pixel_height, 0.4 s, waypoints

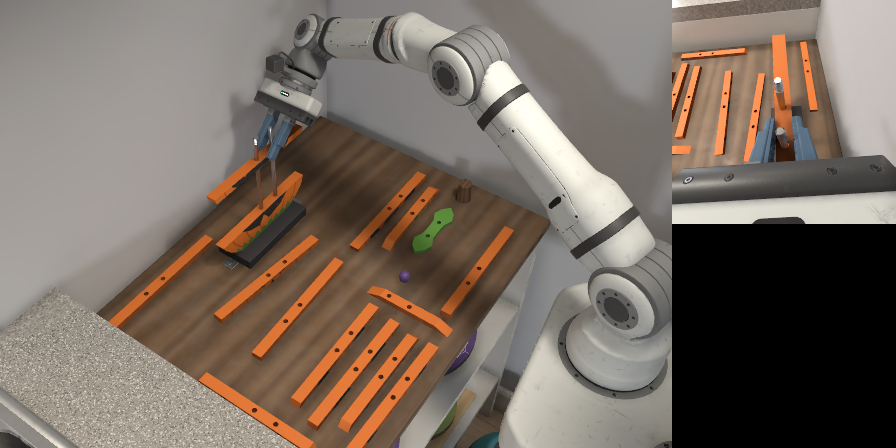R -125 971 1098, -42 67 -61, -82 0 57, 19. Base. Camera 1168, 0 73 68, 100 0 0

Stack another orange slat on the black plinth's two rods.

R268183112500500500490 B500500500
